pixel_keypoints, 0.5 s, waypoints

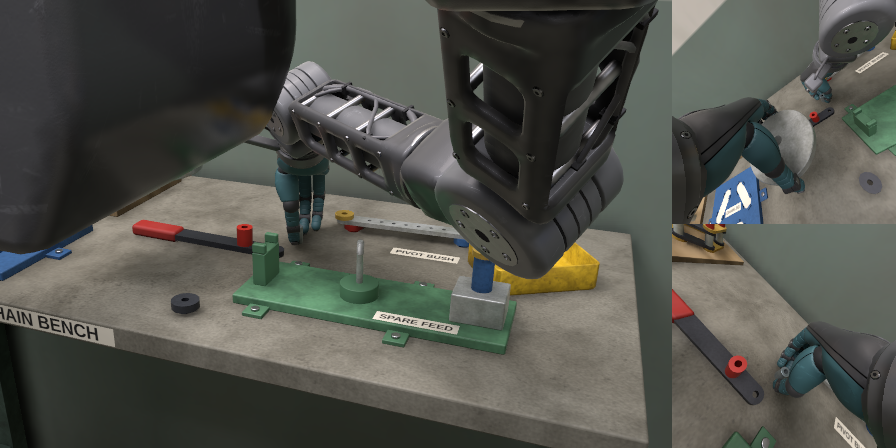R -55 6 950, -1 93 38, 4 -37 93, 20, tips 15 29 124, 21 64 126, 4 65 126, -12 66 121. L -216 -62 815, -2 93 37, -34 34 -88, 96, tips 15 4 124, 21 -119 115, 3 -118 119, -13 -114 118. Base. Camera 383, 1 -93 -38

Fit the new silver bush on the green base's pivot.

R458378501457509511459501491t500508500i500488500m500489500r500492500 L306260499286435502340397497t499458499i497511504m501519504r503509503 B500500500
